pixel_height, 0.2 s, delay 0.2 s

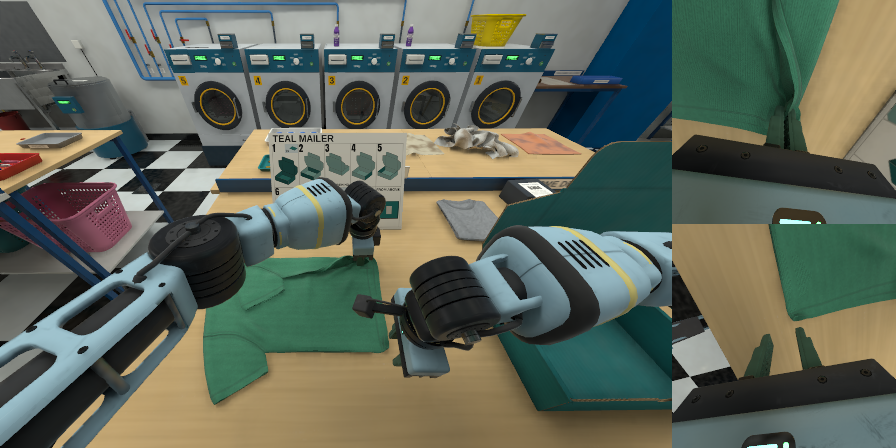R 111 432 150, -7 99 10, 0 -10 100, 33. L 67 491 395, 4 100 5, 0 -5 100, 4. Base. Head 0 42. Camera 514, 0 67 74, 100 0 0

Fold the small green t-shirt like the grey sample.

L361256039501501499502 B500500500
